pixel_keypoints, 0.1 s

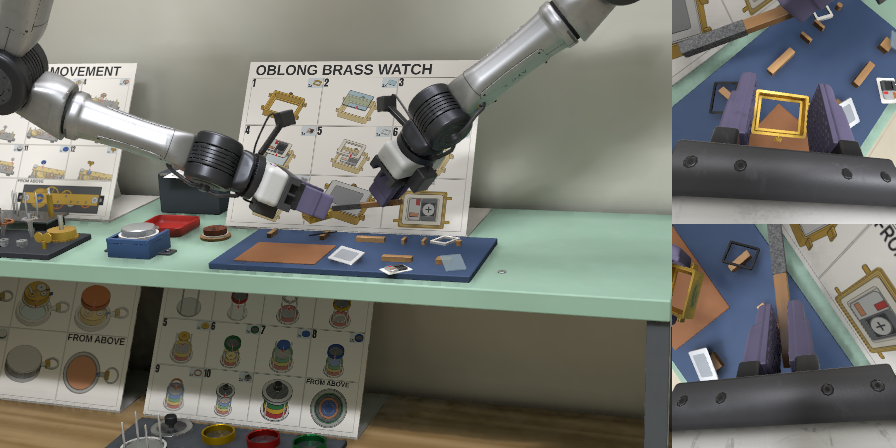R 76 -50 1738, -43 61 66, 72 -20 66, 11. L -29 -34 1710, 87 34 35, 29 23 -93, 45. Base. Camera 1331, -5 -97 -25

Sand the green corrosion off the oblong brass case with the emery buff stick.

R585375500544453502553449498 L416428490491469504475459497 B500500500
